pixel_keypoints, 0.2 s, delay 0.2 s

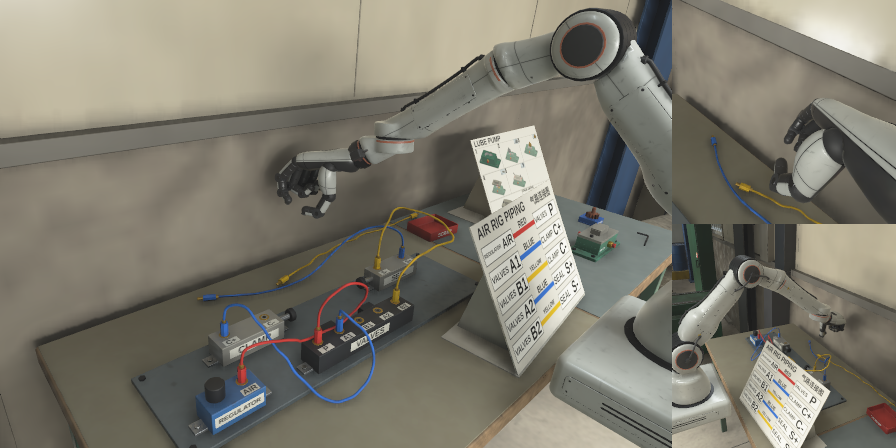R -97 -34 1135, -42 86 30, -80 -50 33, 17, tips 24 40 155, 24 94 156, 9 62 105, -14 57 94, -30 56 85. Base. Camera 627, 5 -91 -42

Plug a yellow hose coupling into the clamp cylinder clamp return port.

R484443540469514518457503529t500500500i500501500m500500500r500500499l501500499 B500500500
